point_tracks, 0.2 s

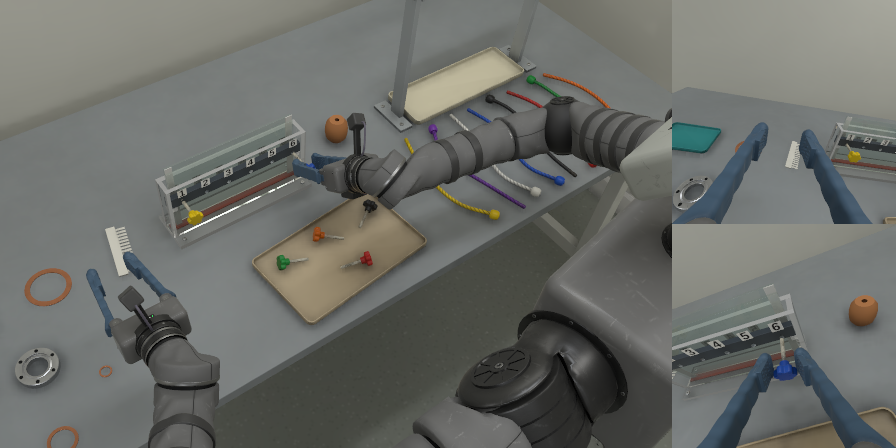R -52 -113 1401, -58 -16 80, 80 -31 52, 28. L -336 74 1102, -57 -53 63, 82 -42 39, 42. Camera 1118, 5 -63 -77
0: (344.7, 170.6, 1.305)
1: (297.6, 167.6, 1.388)
2: (318.0, 161.0, 1.413)
10: (145.4, 320.2, 1.027)
11: (132.1, 262.7, 1.114)
12: (93.5, 281.0, 1.090)

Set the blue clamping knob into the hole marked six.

0: (345.4, 171.4, 1.304)
1: (304.3, 166.3, 1.394)
2: (312.8, 163.6, 1.405)
10: (145.5, 320.2, 1.027)
11: (132.1, 262.7, 1.114)
12: (93.5, 281.0, 1.090)
